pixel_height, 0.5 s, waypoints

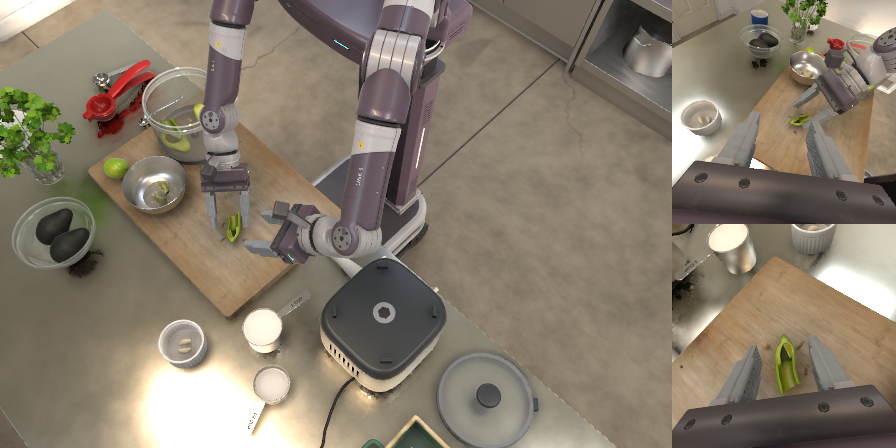R -234 1113 629, 3 76 -65, -100 0 -4, 57. L -142 959 519, -76 56 34, 41 0 91, 57. Base. Camera 1189, 0 87 49, 100 1 0

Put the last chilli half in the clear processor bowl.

R229221074499501500500 L260231230
